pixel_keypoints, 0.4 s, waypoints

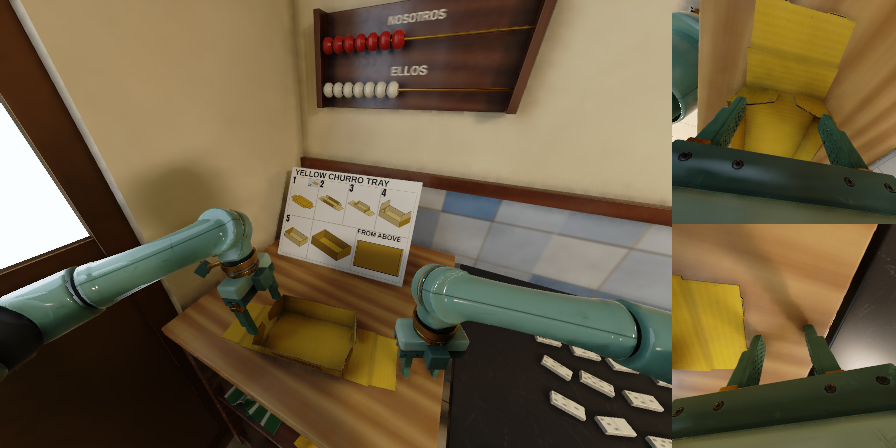R 165 287 444, 0 88 48, 100 0 -1, 45. L -159 193 499, 20 87 45, 29 -49 82, 84. Base. Camera 1244, 0 -86 -51

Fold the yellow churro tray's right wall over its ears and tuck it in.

R590655505560713505596714502 L409571512439612494418656530 B500500500
